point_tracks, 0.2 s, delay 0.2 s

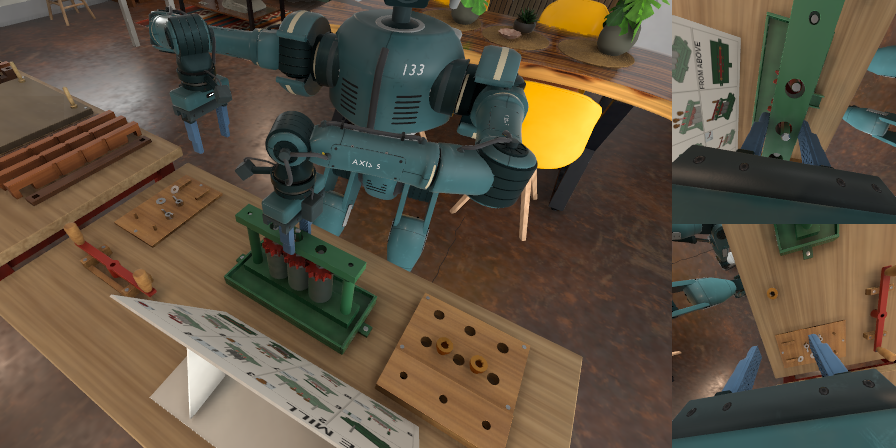R -268 -184 785, -5 70 71, -53 59 -61, 67. L -70 26 662, -3 70 71, 53 -59 61, 40. Base. Camera 1475, 5 -70 -72
0: (198.6, 83.5, 0.700)
1: (225.2, 128.9, 0.812)
2: (195.4, 146.9, 0.759)
10: (293.2, 186.5, 0.576)
11: (305.8, 227.6, 0.680)
12: (286.3, 248.0, 0.644)
base: (0.000, 0.000, 0.000)

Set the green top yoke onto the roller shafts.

0: (198.8, 83.2, 0.700)
1: (225.3, 128.7, 0.812)
2: (195.5, 146.6, 0.759)
10: (293.5, 184.3, 0.578)
11: (304.5, 227.4, 0.678)
12: (288.3, 244.2, 0.648)
